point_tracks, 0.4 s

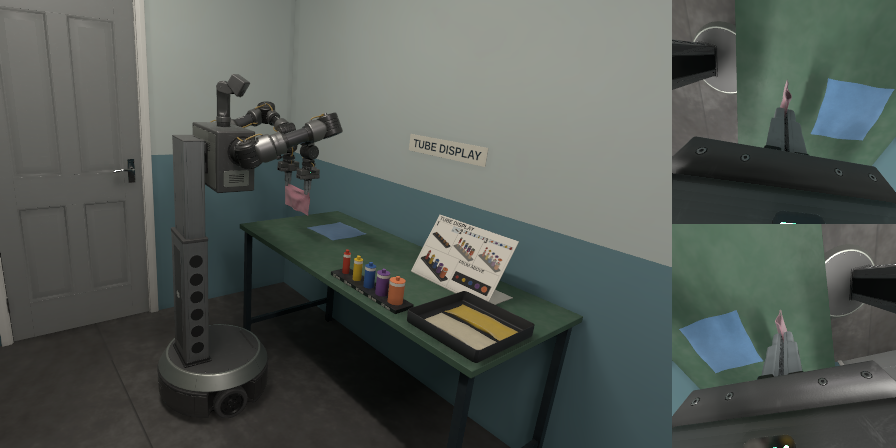R -147 -162 2354, -7 95 30, -83 11 -55, 3. L -263 -221 2518, -7 95 29, 83 -11 55, 2. Base. Camera 1636, 7 -95 -30
0: (307.4, 168.1, 2.318)
1: (308.0, 191.2, 2.360)
2: (304.2, 191.5, 2.348)
10: (287.7, 160.7, 2.483)
11: (288.6, 182.4, 2.525)
12: (285.0, 182.7, 2.512)
base: (0.000, 0.000, 0.000)

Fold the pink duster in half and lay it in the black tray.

10: (287.6, 160.7, 2.483)
11: (288.5, 182.4, 2.524)
12: (285.1, 182.7, 2.513)
base: (0.000, 0.000, -0.031)
